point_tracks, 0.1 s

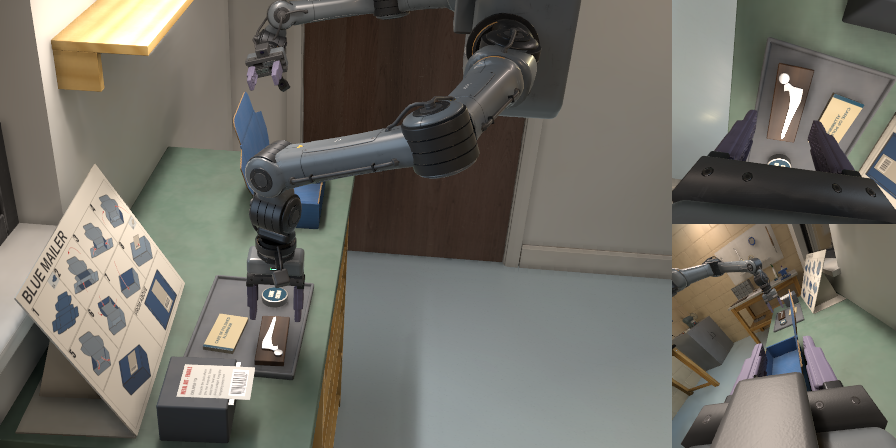R -174 -343 2044, -3 59 -81, -97 18 17, 50. L -107 155 1519, -4 85 52, -100 -5 1, 68. Base. Camera 993, 3 -86 -51
0: (266.9, 58.0, 2.141)
1: (276.2, 76.6, 2.038)
2: (248.2, 82.7, 2.050)
10: (274.9, 253.8, 1.457)
11: (250.0, 309.0, 1.519)
12: (299.5, 311.4, 1.519)
base: (0.000, 0.000, 0.000)

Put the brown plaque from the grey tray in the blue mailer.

0: (266.8, 58.3, 2.142)
1: (276.1, 77.0, 2.039)
2: (248.1, 83.0, 2.050)
10: (273.2, 255.1, 1.458)
11: (249.9, 310.6, 1.520)
12: (297.1, 312.7, 1.520)
